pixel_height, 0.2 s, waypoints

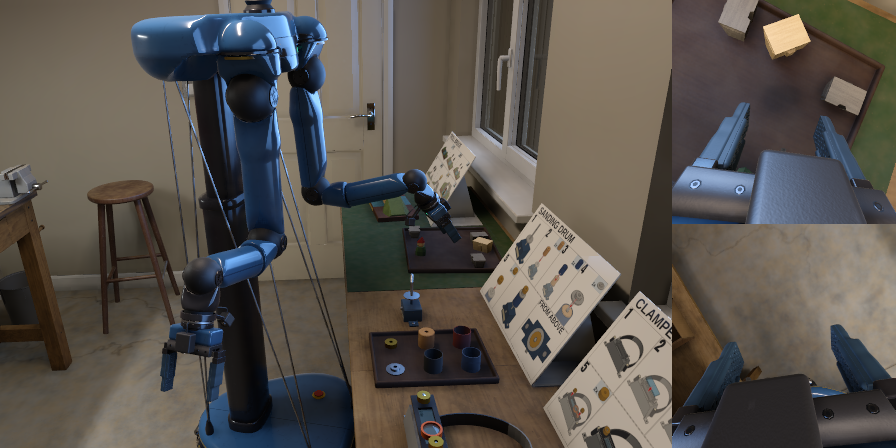R -312 684 874, -14 91 -40, -95 0 33, 94. L 342 679 1606, 54 83 12, 23 -1 -97, 69. Base. Camera 765, -1 37 93, 100 3 0

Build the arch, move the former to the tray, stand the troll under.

L455237085501515494500 B500500500
